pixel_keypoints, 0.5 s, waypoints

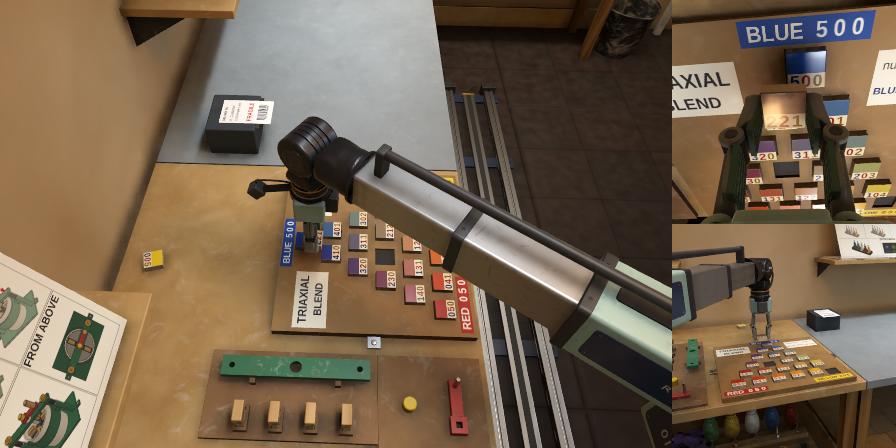R -43 22 955, -1 60 80, 7 -79 60, 35. Base. Camera 842, 0 -60 -80

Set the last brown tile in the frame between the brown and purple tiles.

R550467504545544506544513501 B500500500
